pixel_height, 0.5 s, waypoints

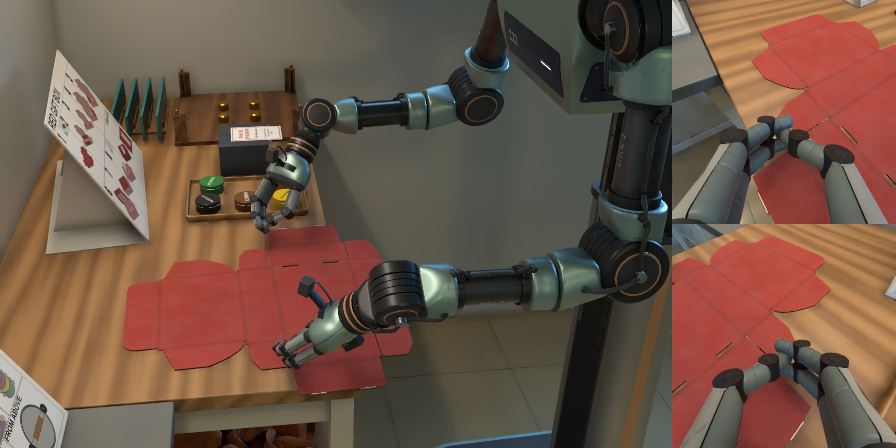R -138 787 1365, -43 67 -60, -81 0 58, 0, tips 0 0 141, 12 -1 144, -12 -2 143. L -74 787 986, -66 67 32, 44 0 90, 0, tips 0 0 142, 12 1 144, -12 2 144. Base. Camera 834, 0 50 87, 100 0 0

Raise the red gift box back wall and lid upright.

R261216063500500500500t500521485i500482488m500483489 L284342062500500500500t500479485i500518489m500518489 B500500500
